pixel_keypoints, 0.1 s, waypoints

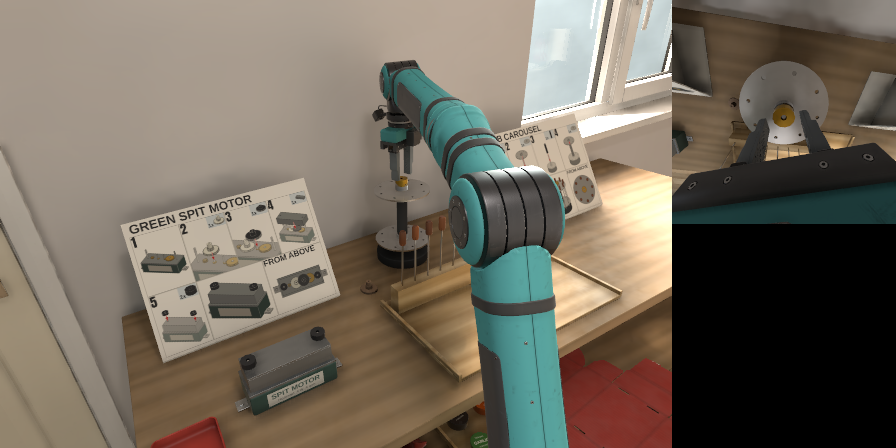R 166 -130 1106, 8 89 46, 66 -39 64, 44. Base. Camera 651, -8 -89 -46

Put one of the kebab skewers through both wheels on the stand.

R568341485562419484575407486 B500501500
